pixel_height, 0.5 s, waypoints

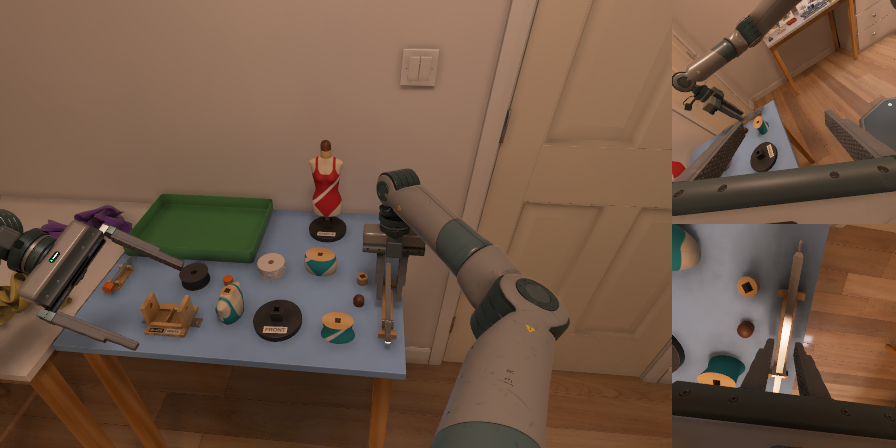R 117 671 622, -2 98 -18, 99 0 -11, 32. L -293 477 427, 88 46 -12, -30 34 -89, 128. Base. Camera 719, 0 60 80, 100 1 0

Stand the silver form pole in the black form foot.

R387301023500500500500 B500500500
